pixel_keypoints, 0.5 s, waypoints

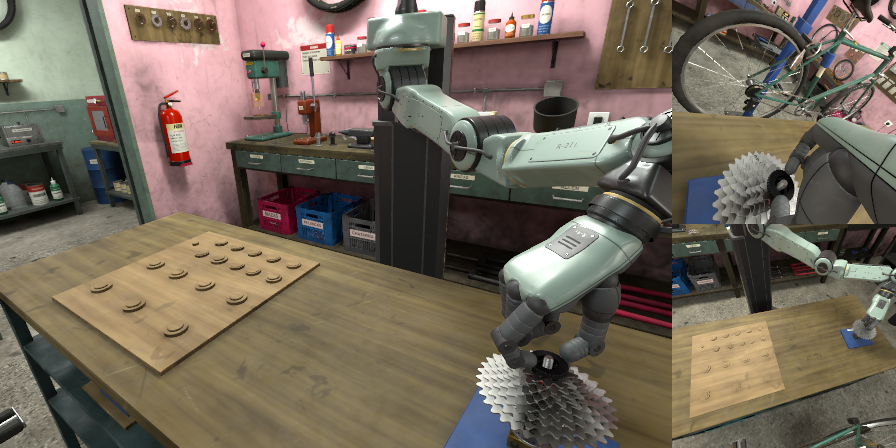R 235 156 410, 3 93 37, -99 8 -12, 18, tips 22 30 129, 23 81 130, 8 54 76, -13 52 67. Base. Camera 450, -5 -93 -37

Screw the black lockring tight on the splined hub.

R724568501716697517693720479t500496500i500504500m500500500r500500500 B500500500
